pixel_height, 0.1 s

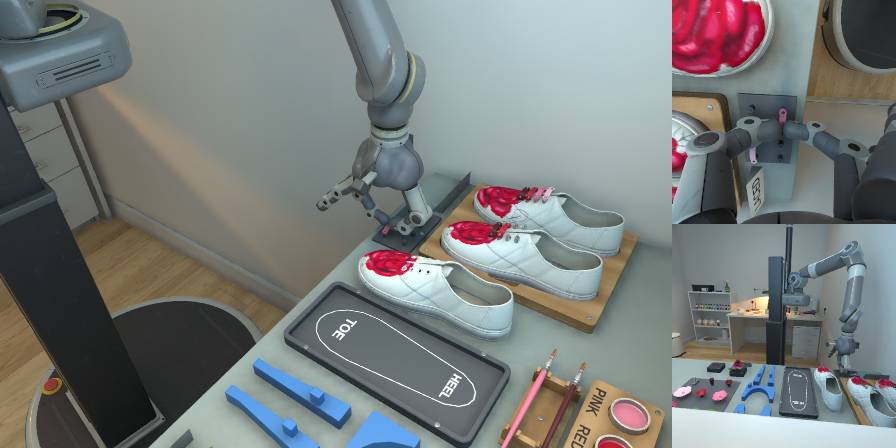R 62 623 755, 0 100 0, -80 0 60, 1, tips 0 -15 158, 30 124 157, 0 10 160, -30 124 157. Base. Camera 645, -3 63 77, 100 5 0

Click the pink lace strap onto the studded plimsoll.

R388223023500500500499t500502499i500492506m500497498r500492506 B500500500
